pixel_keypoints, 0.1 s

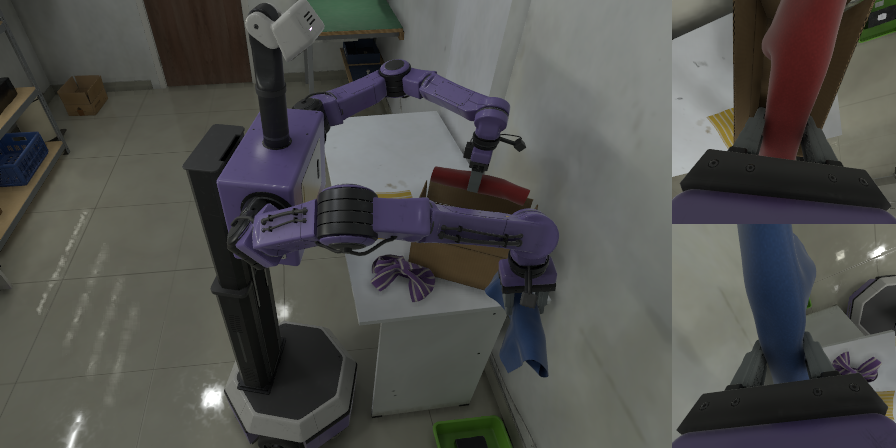R 386 168 909, 22 73 65, -97 9 22, 50. L 393 -120 1253, 0 73 68, -36 63 -68, 50. Base. Camera 1102, -1 -73 -68

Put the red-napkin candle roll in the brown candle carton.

R689561499700619500669621498 L647389507636451509640433504 B500500500
